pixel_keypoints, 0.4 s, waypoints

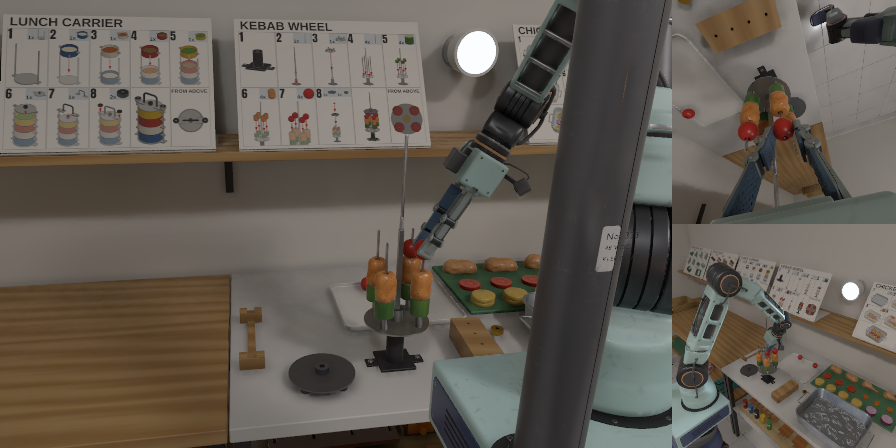R 160 32 966, -51 82 26, 4 32 -95, 33. Base. Camera 603, 1 -95 -32

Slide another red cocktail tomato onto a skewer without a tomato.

R627461508585538505591553511 B500500500
